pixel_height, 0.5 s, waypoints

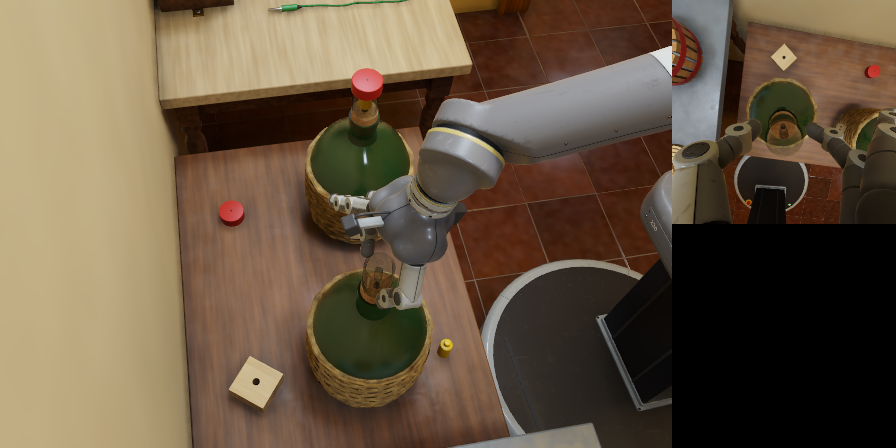R 77 846 424, -28 96 -7, -27 -1 96, 56, tips 0 -41 175, 30 117 163, 0 39 178, -30 118 163. Base. Camera 1210, 2 86 51, 100 -2 0

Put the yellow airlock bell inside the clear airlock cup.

R379258400500500500501t500499500i500507493m500500500r500507494 B500500500
